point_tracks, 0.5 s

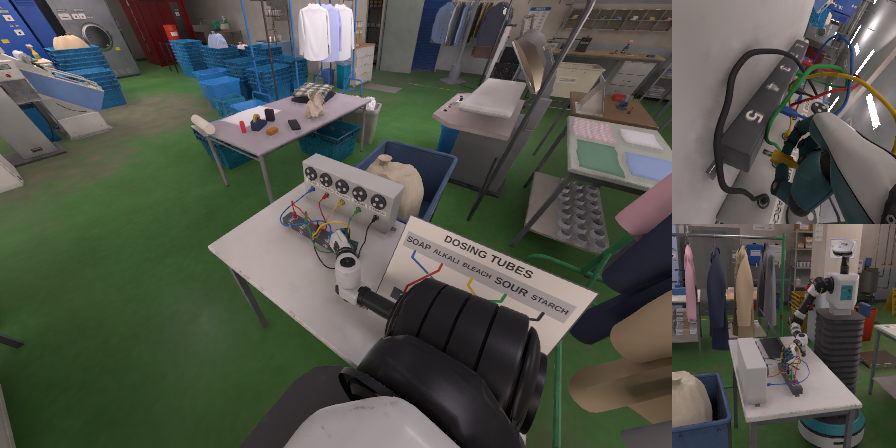R 55 54 840, 55 -26 79, -80 -42 42, 3, tips 18 34 106, 20 57 107, 6 46 62, -10 43 56, -22 42 51. Base. Head -49 44. Camera 1515, 0 -72 -70
0: (331.5, 248.6, 0.745)
1: (352.1, 238.6, 0.835)
2: (347.1, 235.9, 0.845)
3: (0.018, 0.034, 0.106)
4: (0.020, 0.057, 0.107)
5: (0.006, 0.046, 0.062)
6: (-0.010, 0.043, 0.056)
7: (-0.022, 0.042, 0.051)
base: (0.000, 0.000, 0.000)
head: (-0.849, 0.763)

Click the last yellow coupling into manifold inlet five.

0: (323.9, 244.6, 0.759)
1: (344.6, 235.1, 0.850)
2: (340.3, 232.8, 0.858)
3: (0.020, 0.043, 0.102)
4: (0.021, 0.048, 0.102)
6: (-0.010, 0.044, 0.055)
7: (-0.021, 0.042, 0.051)
